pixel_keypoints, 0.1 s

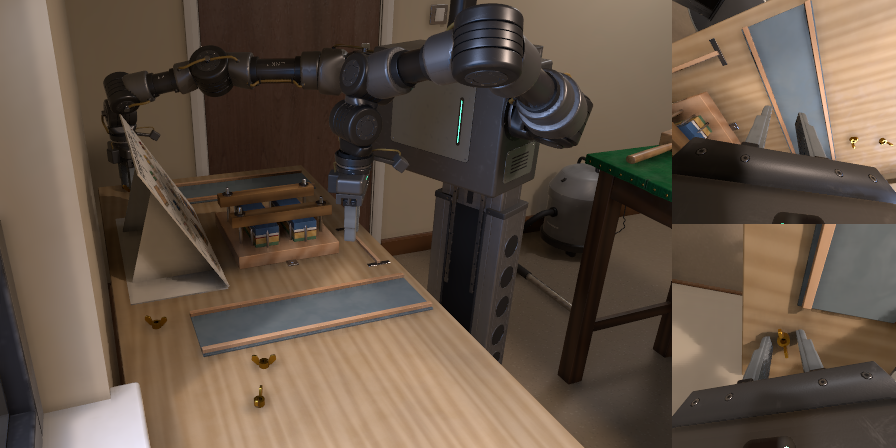R -568 -104 1739, -2 91 41, 71 31 -64, 34. L 30 11 1196, -2 91 42, -16 41 -90, 34. Base. Camera 661, 2 -91 -42

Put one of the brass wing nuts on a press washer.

R289380500289438500299446500 L517418500 B500500500
